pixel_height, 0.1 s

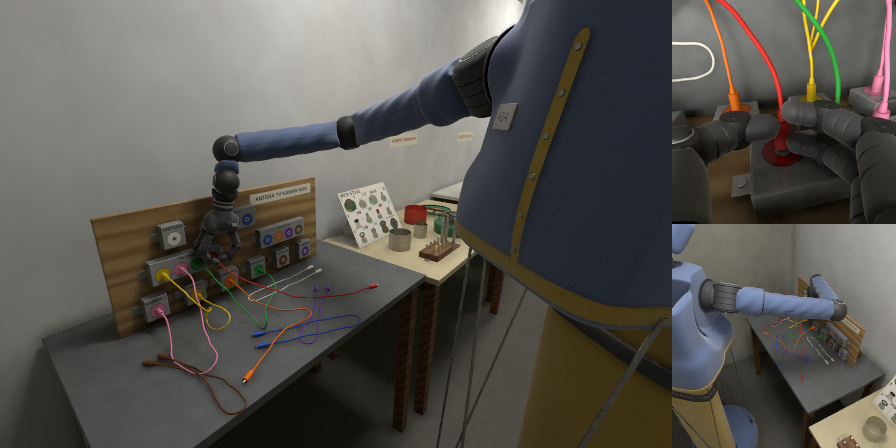R -385 448 970, -20 98 -8, -73 -20 -65, 4, tips 0 -16 159, 15 7 161, -15 13 161. Base. Camera 610, 0 31 95, 100 0 0

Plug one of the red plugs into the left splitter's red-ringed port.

R214260163500500500496t500511494i500490494m500490495 B500500500
